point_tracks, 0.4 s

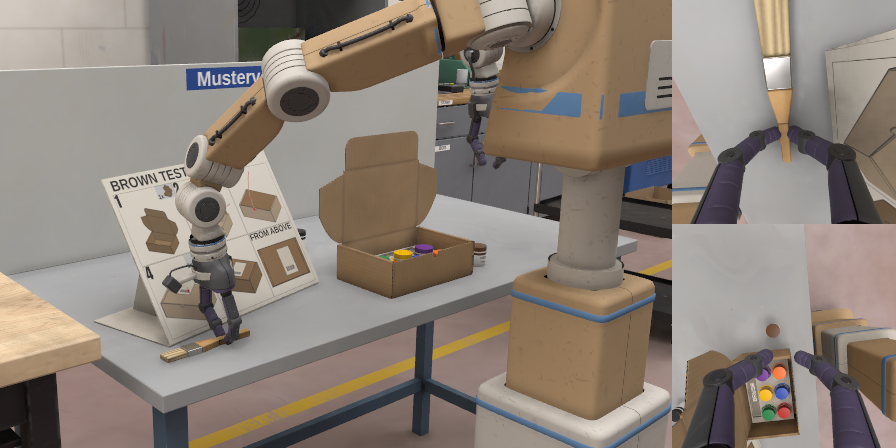R 327 -135 1765, 13 93 34, 55 22 -81, 24, tips 0 -21 146, 0 20 147. L -188 186 1391, 11 92 36, -66 -21 72, 5, tips 0 11 145, 0 -10 146. Base. Camera 548, 2 -97 -25
0: (484.5, 104.5, 1.724)
1: (481.4, 158.1, 1.783)
2: (495.7, 161.3, 1.747)
3: (0.000, -0.021, 0.146)
4: (0.000, 0.020, 0.147)
10: (211.4, 269.1, 1.348)
11: (219.0, 331.4, 1.400)
12: (227.5, 335.9, 1.382)
13: (0.000, 0.011, 0.145)
14: (0.000, -0.010, 0.146)
base: (0.000, 0.000, 0.000)

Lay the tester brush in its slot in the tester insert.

0: (484.5, 104.5, 1.724)
1: (481.3, 158.1, 1.782)
2: (495.7, 161.3, 1.747)
10: (211.8, 225.5, 1.329)
11: (220.5, 290.8, 1.380)
12: (227.5, 294.0, 1.365)
13: (0.000, -0.013, 0.132)
14: (0.000, 0.024, 0.123)
